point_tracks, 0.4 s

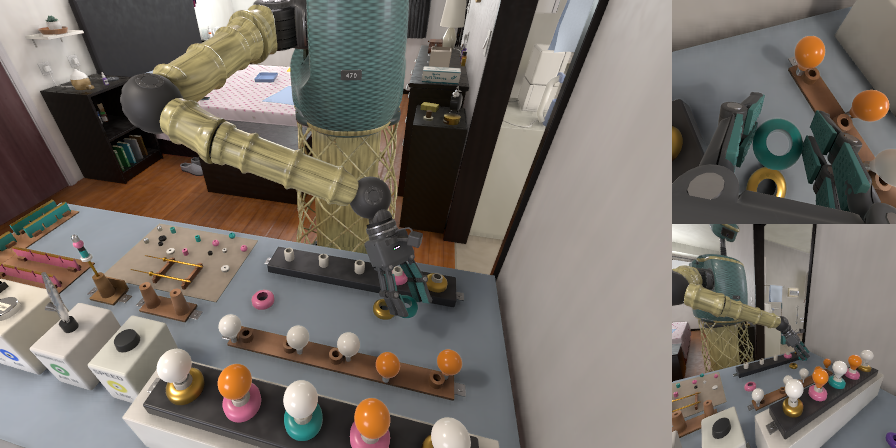R 153 161 715, 36 93 2, -84 33 -43, 53. Camera 656, -1 -79 -61
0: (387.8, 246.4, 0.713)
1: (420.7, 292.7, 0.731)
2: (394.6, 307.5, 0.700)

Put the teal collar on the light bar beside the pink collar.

0: (363.4, 218.9, 0.771)
1: (393.0, 263.7, 0.785)
2: (369.0, 274.5, 0.758)
